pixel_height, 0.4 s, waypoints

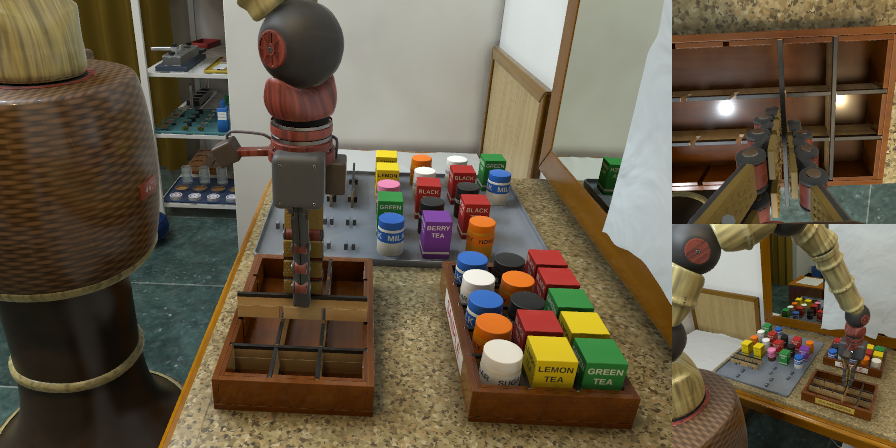R -33 370 581, 0 100 0, -5 0 -100, 3. Base. Camera 459, 1 44 90, 100 -2 0

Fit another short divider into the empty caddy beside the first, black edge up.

R302295079499500499497 B500500500
